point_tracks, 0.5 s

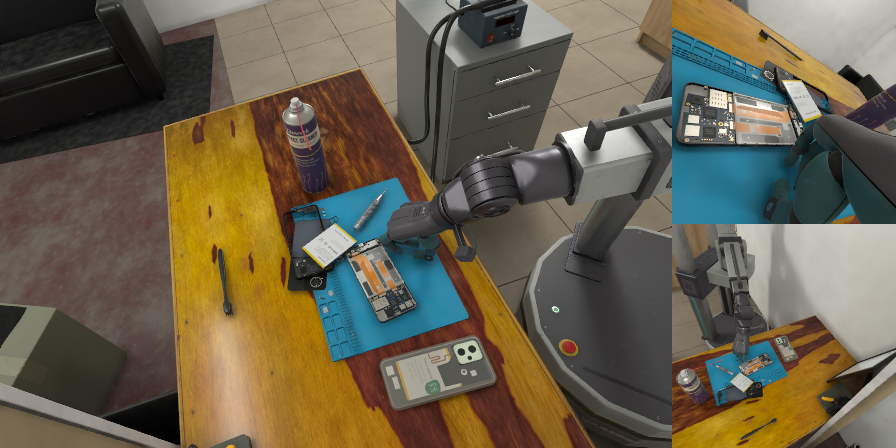R 136 58 769, 14 58 80, -94 -17 28, 4, tips 18 32 104, 18 64 105, 6 37 87, -9 31 78, -19 32 71. Camera 665, -13 -59 -80
0: (407.7, 215.4, 0.673)
1: (413.7, 255.0, 0.765)
2: (401.1, 252.6, 0.772)
3: (0.018, 0.032, 0.104)
4: (0.018, 0.064, 0.105)
5: (0.006, 0.037, 0.087)
6: (-0.009, 0.031, 0.078)
7: (-0.019, 0.032, 0.071)

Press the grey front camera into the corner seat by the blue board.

0: (393.8, 186.2, 0.675)
1: (401.5, 227.9, 0.770)
2: (388.7, 227.8, 0.774)
3: (0.018, 0.032, 0.105)
5: (0.006, 0.036, 0.087)
6: (-0.009, 0.032, 0.077)
7: (-0.017, 0.032, 0.071)
